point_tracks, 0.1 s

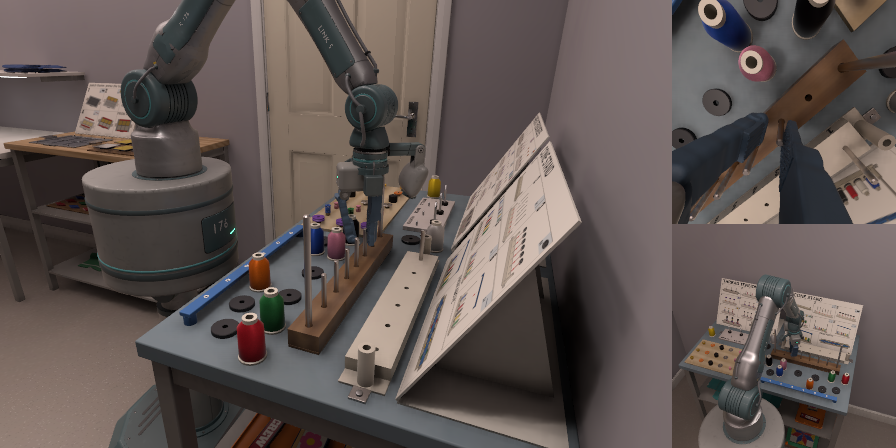R 61 27 817, -1 93 37, 99 -4 12, 21. Base. Camera 395, 1 -93 -37
0: (368.4, 177.3, 0.773)
1: (356.1, 237.1, 0.814)
2: (376.4, 236.2, 0.819)
base: (0.000, 0.000, 0.000)

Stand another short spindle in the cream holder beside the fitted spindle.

0: (368.2, 177.2, 0.773)
1: (361.1, 236.8, 0.815)
2: (371.1, 236.3, 0.818)
